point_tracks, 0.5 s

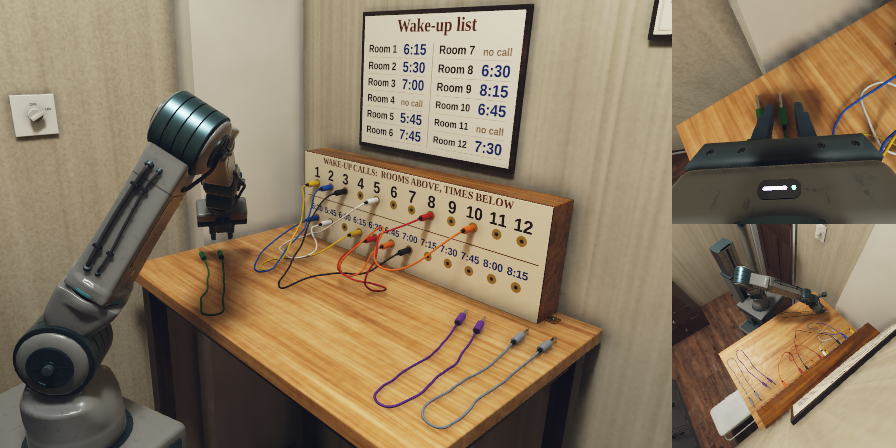R -278 23 1322, -18 53 83, 97 -7 25, 29. Camera 497, 2 -95 -31
0: (220.7, 205.1, 1.223)
1: (210.4, 233.4, 1.316)
2: (230.8, 231.9, 1.328)

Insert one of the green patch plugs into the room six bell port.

0: (220.7, 207.5, 1.225)
1: (209.8, 235.6, 1.318)
2: (230.1, 234.0, 1.331)
